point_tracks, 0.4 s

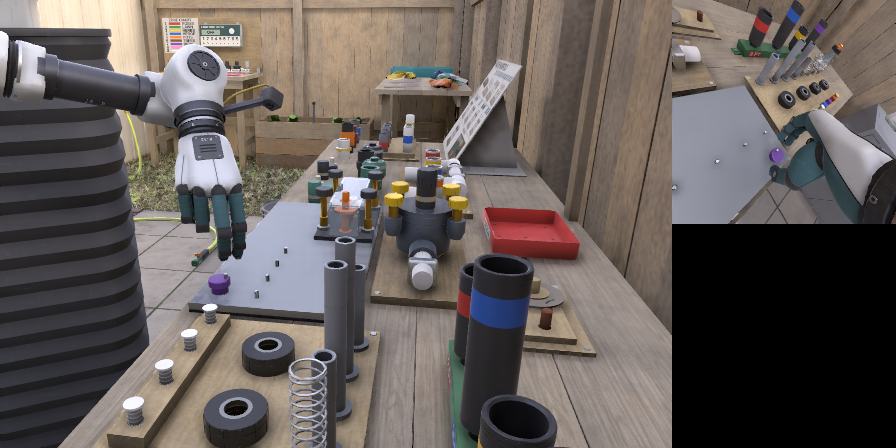R -141 23 689, 0 94 33, 33 32 -89, 40, tips 15 19 124, 24 74 125, 6 74 125, -10 40 66, -21 39 60. Base. Camera 326, 0 -94 -33
0: (219.1, 148.5, 0.649)
1: (222.6, 232.9, 0.716)
2: (229.4, 249.0, 0.662)
3: (0.015, 0.019, 0.124)
4: (0.024, 0.074, 0.125)
5: (0.006, 0.074, 0.125)
6: (-0.010, 0.040, 0.066)
7: (-0.021, 0.039, 0.060)
base: (0.000, 0.000, 0.000)

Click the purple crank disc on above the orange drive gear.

0: (211.2, 163.0, 0.639)
1: (215.6, 247.4, 0.705)
2: (221.0, 264.9, 0.651)
3: (0.014, 0.019, 0.124)
6: (-0.010, 0.040, 0.065)
